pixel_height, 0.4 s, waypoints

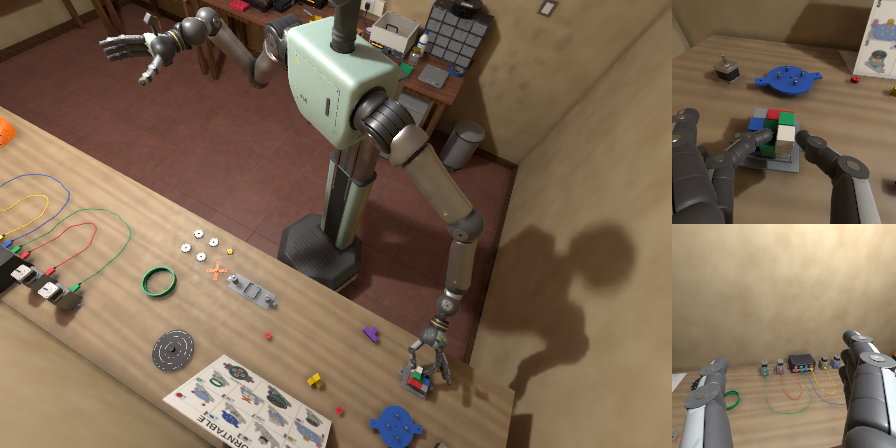R -537 576 830, -63 7 -77, -77 -14 62, 126, tips 0 -75 145, 23 74 147, 0 74 147, -23 74 147. L 419 1089 95, -37 48 -80, -91 0 42, 26, tips 0 23 145, 23 -94 136, 0 -21 146, -23 -94 136. Base. Camera 1153, 10 86 51, 99 -12 0

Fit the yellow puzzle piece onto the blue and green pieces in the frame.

R126064577 L420367069500500500506t500505500i500492494m500495500r500492494 B500500500
